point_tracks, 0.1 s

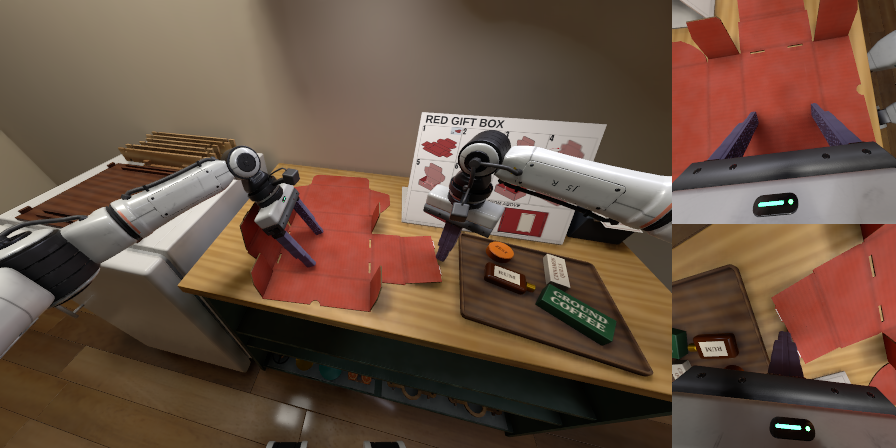R 258 73 543, 6 73 68, -74 -43 53, 0. L -58 55 581, 50 67 55, -13 68 -72, 99. Base. Head 0 43. Camera 458, 0 -73 -69
0: (456.7, 216.2, 0.462)
1: (445.6, 255.3, 0.538)
2: (437.4, 251.2, 0.549)
10: (283.7, 211.8, 0.515)
11: (307.8, 262.8, 0.538)
12: (316.9, 228.1, 0.624)
base: (0.000, 0.000, 0.000)
head: (-0.001, 0.759)

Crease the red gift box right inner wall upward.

0: (452.6, 207.7, 0.450)
1: (440.9, 248.9, 0.527)
2: (432.7, 244.8, 0.537)
10: (285.2, 216.0, 0.522)
11: (308.7, 266.2, 0.544)
12: (317.6, 231.4, 0.631)
